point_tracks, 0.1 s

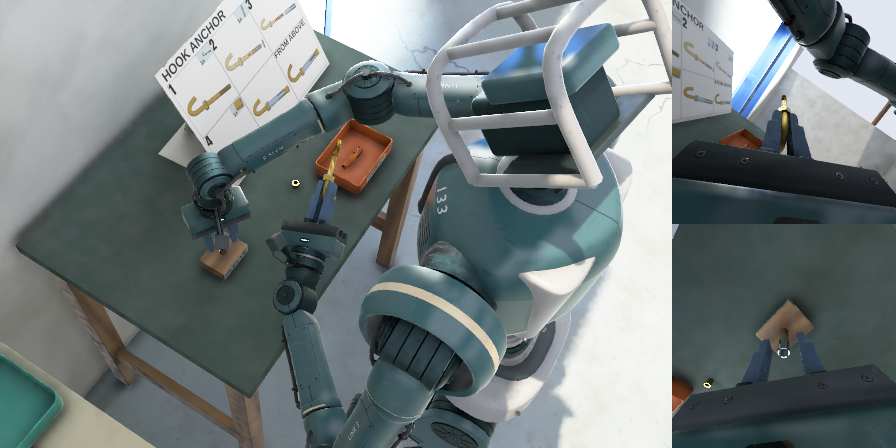R -217 30 1339, -4 52 85, -89 37 -28, 36. L -17 -63 1273, 26 -93 25, 88 12 -46, 9. Base. Camera 2043, 6 -52 -85
0: (213.8, 204.1, 1.237)
1: (233.9, 233.1, 1.347)
2: (206.5, 244.3, 1.331)
10: (308.0, 250.8, 1.243)
11: (332.9, 188.8, 1.266)
12: (318.8, 187.2, 1.280)
base: (0.000, 0.000, 0.000)

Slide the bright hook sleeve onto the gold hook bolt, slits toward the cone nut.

0: (214.0, 203.7, 1.237)
1: (233.9, 233.0, 1.346)
2: (206.4, 244.2, 1.331)
10: (307.9, 250.8, 1.243)
11: (330.7, 188.5, 1.268)
12: (320.8, 187.4, 1.277)
